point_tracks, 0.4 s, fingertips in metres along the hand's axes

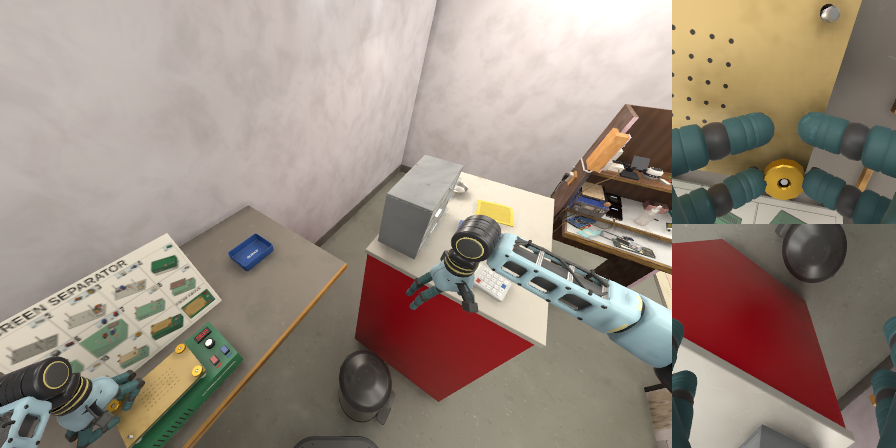R 257 187 563, 0 73 68, -100 0 0, 112, tips 19 -66 131, 19 66 131, -19 66 131, -19 -66 131. L -502 440 527, 8 75 66, -41 62 -67, 10, tips 19 14 107, 19 -13 106, -19 -17 109, -19 18 109. Base. Head 0 43. Camera 776, 0 -73 -68
0: (454.7, 269.1, 0.481)
1: (463.5, 297.2, 0.563)
2: (411.1, 297.3, 0.563)
3 thumb: (0.019, -0.066, 0.131)
4 index: (0.019, 0.066, 0.131)
5 middle: (-0.019, 0.066, 0.131)
6 ring: (-0.019, -0.066, 0.131)
10: (79.7, 397.7, 0.448)
11: (114.9, 417.7, 0.517)
12: (128.4, 402.4, 0.537)
13 thumb: (0.019, 0.014, 0.107)
14 index: (0.019, -0.013, 0.106)
15 middle: (-0.019, -0.017, 0.109)
16 ring: (-0.019, 0.018, 0.109)
base: (0.000, 0.000, 0.000)
head: (0.000, 0.751)

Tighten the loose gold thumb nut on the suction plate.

0: (454.8, 269.2, 0.480)
1: (463.5, 297.2, 0.563)
2: (411.1, 297.3, 0.562)
10: (74.5, 401.1, 0.444)
11: (104.8, 418.7, 0.515)
12: (119.7, 414.8, 0.521)
14 index: (0.019, -0.012, 0.106)
15 middle: (-0.019, -0.011, 0.106)
16 ring: (-0.019, 0.014, 0.106)
